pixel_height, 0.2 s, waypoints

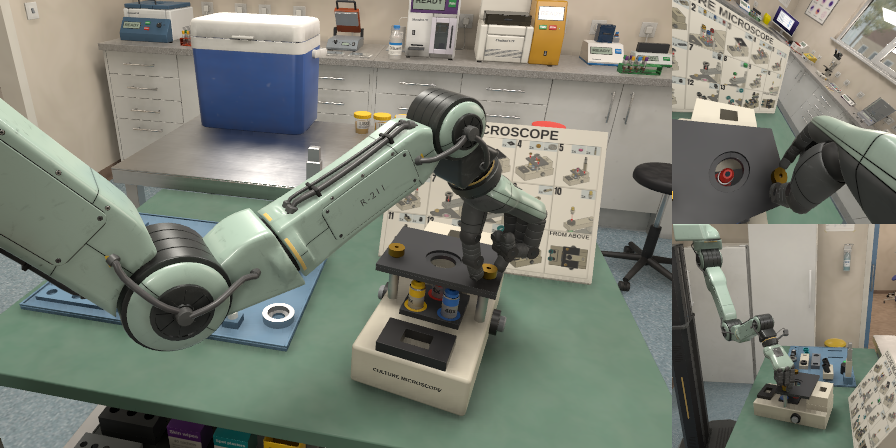R 233 392 656, 1 100 1, 90 -2 44, 12, tips 19 34 149, 21 78 150, 8 53 89, -14 48 79. Camera 561, 1 45 89, 100 -3 0

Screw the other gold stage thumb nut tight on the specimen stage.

R489264169500500500498t500499500i500495501m500500500r500500500
